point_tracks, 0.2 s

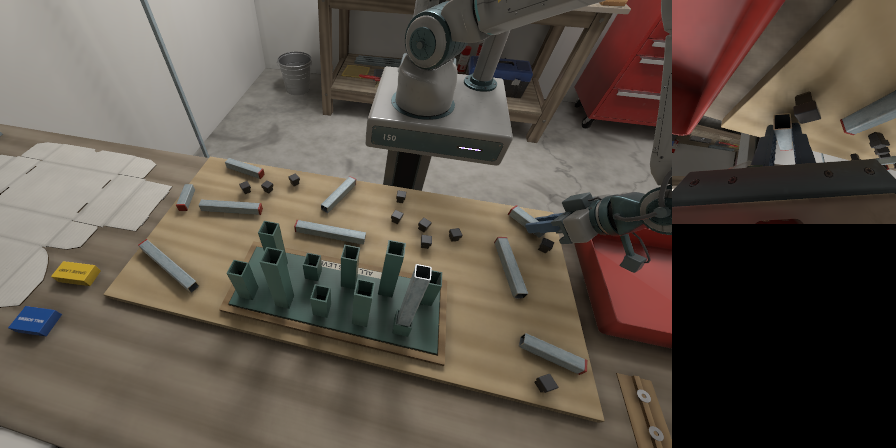R 426 2 669, -33 11 94, -84 42 -34, 19. Base. Camera 559, -1 -63 -77
0: (599.4, 216.3, 0.557)
1: (542.1, 219.8, 0.676)
2: (530.6, 227.7, 0.663)
base: (0.000, 0.000, 0.000)

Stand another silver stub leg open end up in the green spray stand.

0: (610.8, 203.0, 0.531)
1: (546.5, 211.6, 0.647)
2: (540.5, 215.6, 0.640)
